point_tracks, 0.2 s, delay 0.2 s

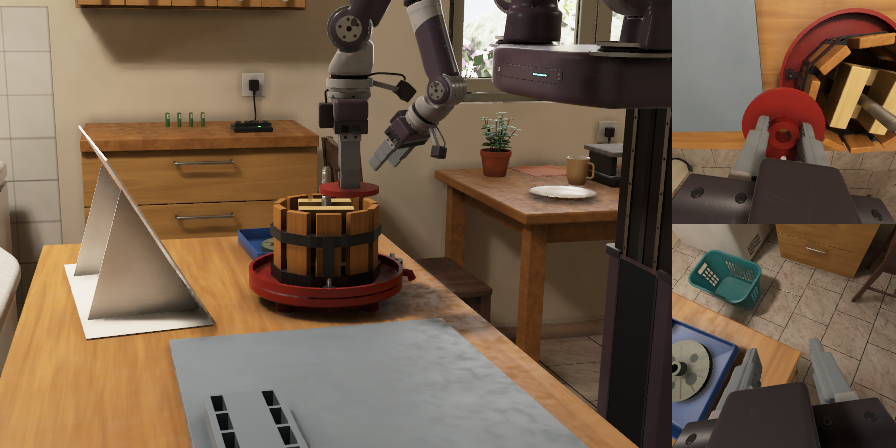R 106 -137 1921, -52 60 61, 67 -17 73, 54. L 20 -70 1354, 0 98 22, -5 -22 97, 34. Base. Camera 465, 1 -97 -23
0: (415.9, 122.8, 1.848)
1: (373.2, 161.8, 1.894)
2: (394.7, 157.8, 1.948)
10: (348.5, 98.1, 1.327)
11: (346.7, 174.4, 1.380)
12: (349.0, 180.4, 1.328)
base: (0.000, 0.000, 0.000)

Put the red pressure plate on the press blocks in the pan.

0: (416.0, 122.9, 1.848)
1: (373.2, 161.8, 1.894)
2: (394.7, 157.8, 1.948)
10: (331.8, 66.1, 1.397)
11: (330.9, 141.0, 1.434)
12: (331.5, 142.8, 1.415)
